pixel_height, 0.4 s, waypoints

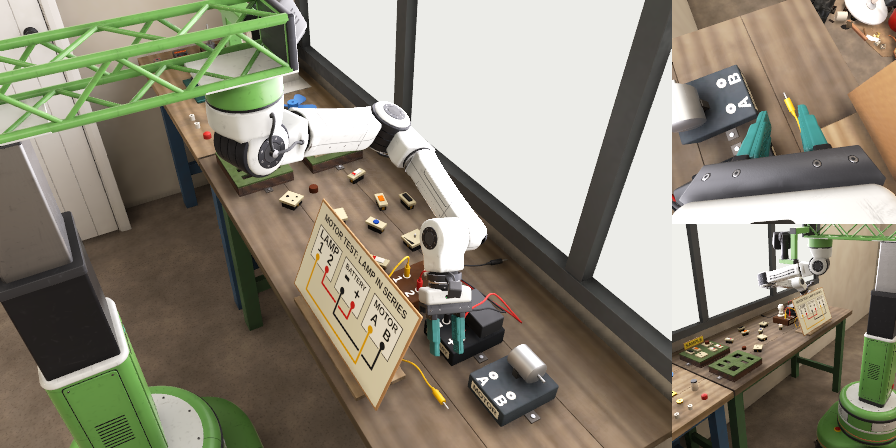R 190 952 748, 1 79 -61, -97 -14 -20, 40. Base. Camera 1060, -2 64 77, 100 3 0

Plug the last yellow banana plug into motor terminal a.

R433364071478492481500 B500500500
